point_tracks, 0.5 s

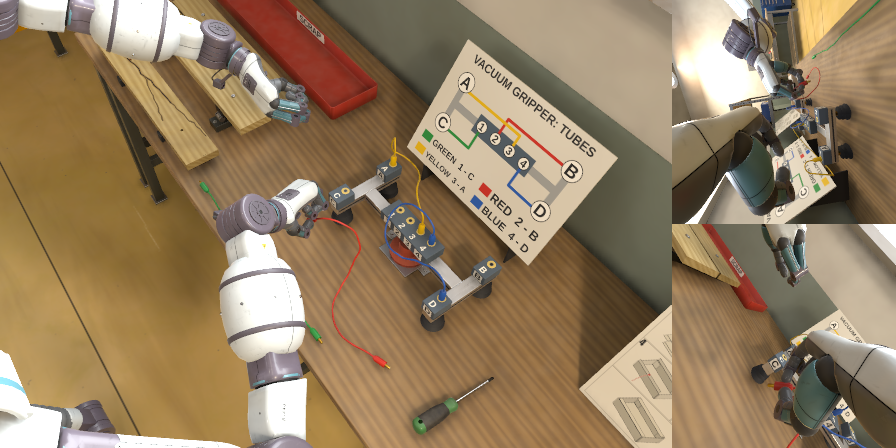R -44 -6 1342, 38 46 80, 48 -84 26, 0, tips 25 43 133, 29 70 135, 9 56 78. L -60 -268 1386, 90 14 41, -17 -75 64, 9, tips 24 -37 133, 26 -79 135, 9 -55 93. Camera 1229, 0 -56 -83
0: (291.1, 192.8, 1.246)
1: (313.0, 223.9, 1.339)
2: (317.4, 216.3, 1.344)
3: (0.025, 0.043, 0.133)
4: (0.029, 0.070, 0.135)
5: (0.009, 0.056, 0.078)
10: (258.4, 93.5, 1.337)
11: (307.8, 101.5, 1.395)
12: (309.6, 109.5, 1.377)
13: (0.024, -0.037, 0.133)
14: (0.026, -0.079, 0.135)
15: (0.009, -0.055, 0.093)

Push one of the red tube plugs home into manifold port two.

0: (327.4, 200.5, 1.236)
1: (366.2, 230.1, 1.300)
2: (368.3, 221.7, 1.307)
3: (0.026, 0.052, 0.129)
4: (0.029, 0.062, 0.131)
10: (258.5, 93.7, 1.338)
11: (307.8, 101.7, 1.396)
12: (309.6, 109.7, 1.378)
13: (0.023, -0.037, 0.133)
15: (0.009, -0.055, 0.092)
